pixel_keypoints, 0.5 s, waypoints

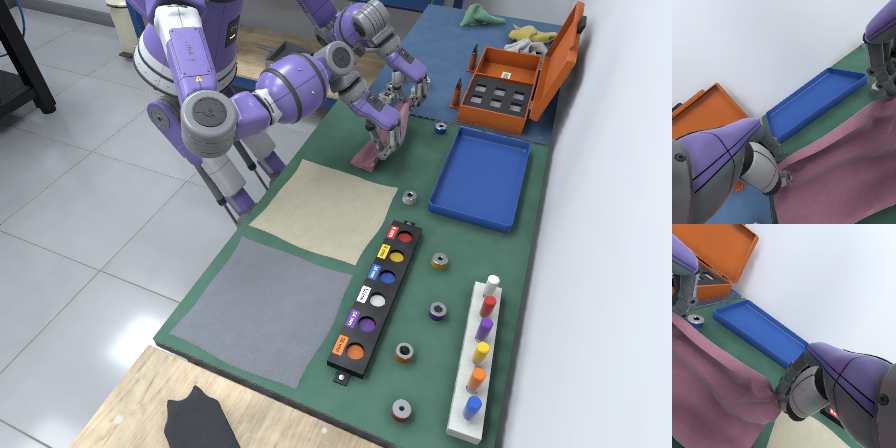R 106 -174 1050, 6 70 71, 92 24 -32, 0, tips 16 42 122, 21 56 125, 4 56 124, -12 52 122. L 182 -304 1178, 6 70 71, -92 -25 32, 0, tips 15 -42 123, 21 -57 125, 4 -58 125, -13 -53 122. Base. Camera 731, 0 -68 -73

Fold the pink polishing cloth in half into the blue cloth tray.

R544289473541363475553365471t500505498i500496499m500499500r500500500 L572228475568298475577300475t501495498i500505498m500502499r500501500 B500500500
